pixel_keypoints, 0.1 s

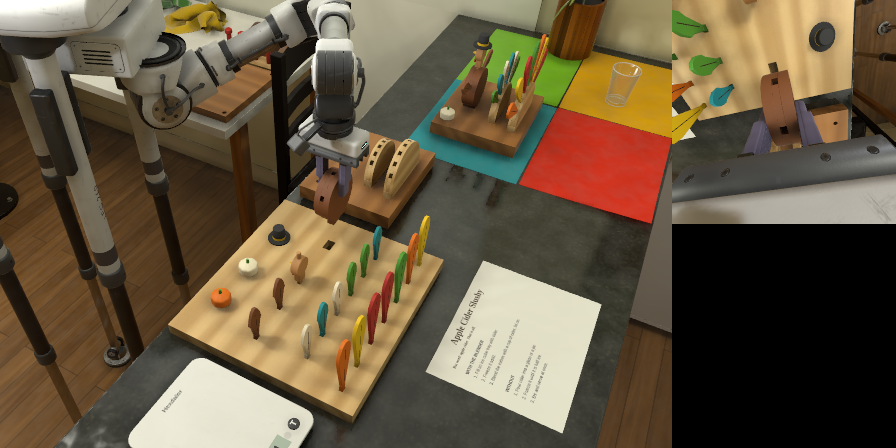R -4 -69 1113, -1 73 68, -88 -34 35, 29. Base. Camera 844, 2 -73 -68

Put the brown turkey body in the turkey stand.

R503322531507409533498403524 B500500500
